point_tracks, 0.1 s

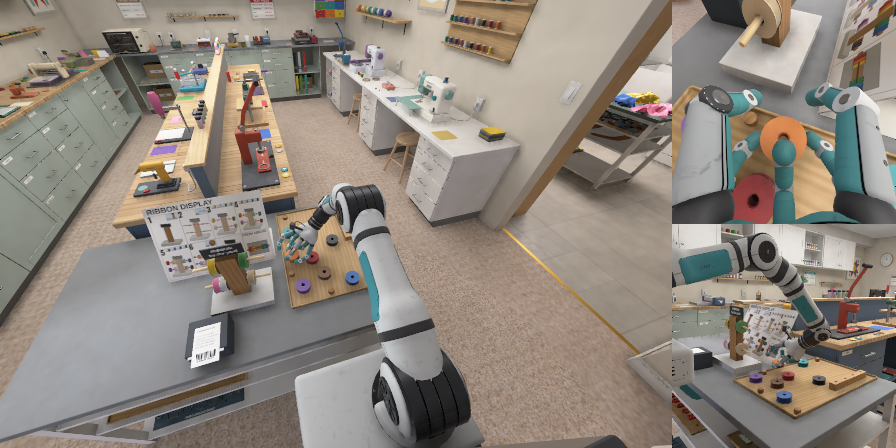R -184 123 977, -62 77 14, 7 -13 99, 56, tips 0 -53 147, 50 -17 147, 20 28 148, 13 -17 94, -34 -11 148. Base. Camera 844, 0 -70 -71
0: (307.8, 230.6, 0.960)
1: (287.8, 255.5, 0.939)
2: (292.5, 250.9, 1.014)
3: (0.000, -0.053, 0.147)
4: (0.050, -0.017, 0.147)
5: (0.020, 0.028, 0.148)
6: (0.013, -0.017, 0.094)
7: (-0.034, -0.011, 0.148)
base: (0.000, 0.000, 0.000)

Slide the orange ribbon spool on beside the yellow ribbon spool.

0: (307.3, 228.7, 0.947)
1: (287.9, 253.7, 0.935)
2: (291.9, 249.9, 0.995)
4: (0.051, -0.017, 0.147)
5: (0.014, 0.023, 0.146)
6: (0.013, -0.017, 0.093)
7: (-0.027, -0.007, 0.146)
